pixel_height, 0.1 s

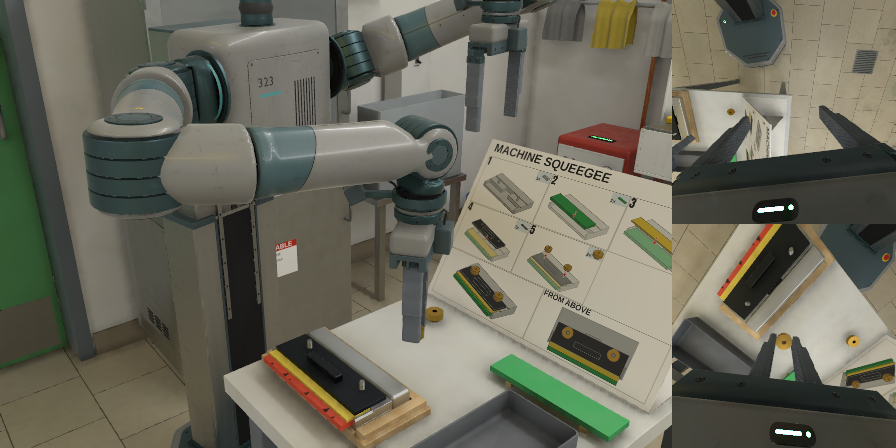R 100 484 763, -1 100 0, 30 0 95, 29. L 280 283 1145, 0 100 0, 66 0 75, 128. Base. Camera 579, -1 39 92, 100 2 0

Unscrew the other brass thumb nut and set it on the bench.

R446308094500513499472 L491116296 B500500500
